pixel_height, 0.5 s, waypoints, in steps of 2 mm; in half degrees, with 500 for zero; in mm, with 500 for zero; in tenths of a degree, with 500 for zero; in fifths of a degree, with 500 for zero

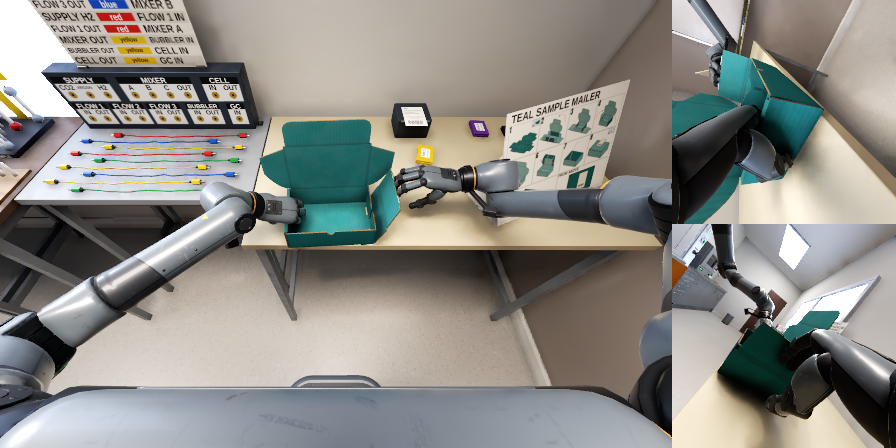R 183 529 449, -62 78 6, -78 -62 7, 50, tips 17 14 123, 27 80 124, 6 80 125, -16 81 121. L -132 597 439, 0 85 52, -100 0 0, 3, tips 17 -40 122, 25 -60 124, 6 -60 124, -14 -60 121. Base. Head 0 55. Camera 1481, 0 82 57, 100 0 0

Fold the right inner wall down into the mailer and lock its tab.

R393198477500492503505t500497500i500502500m500503500r500501500 L288217441500500500497t504474487i499518493m500510495r500504499 E501500
